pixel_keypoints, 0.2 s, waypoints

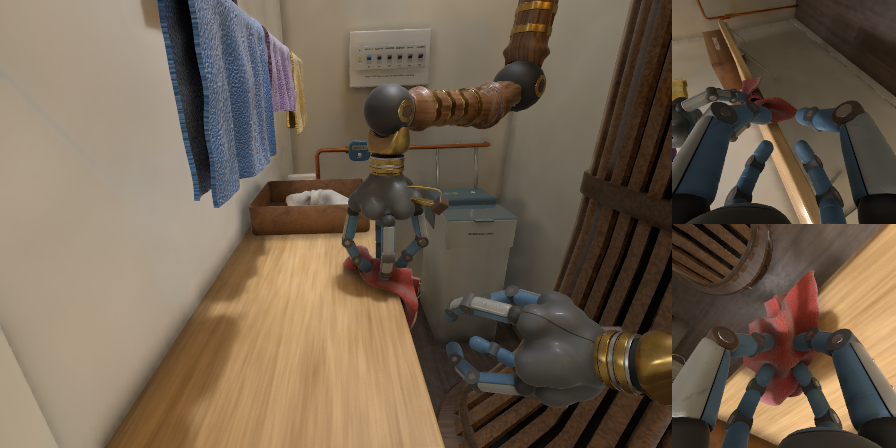R 91 76 656, 2 93 37, -100 0 4, 43, tips 0 -32 179, 30 0 179, 0 31 178, -33 0 178. L 202 163 518, -50 10 86, 65 70 29, 50, tips 0 35 179, 35 0 179, 0 -35 179, -35 0 179. Base. Camera 1202, -3 -93 -36

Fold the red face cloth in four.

R549470500564557500528557500t500500500i500500500m500501500r500500500 L707683513640673512616641510t500498499i498500499m500503499r503500499 B500500500
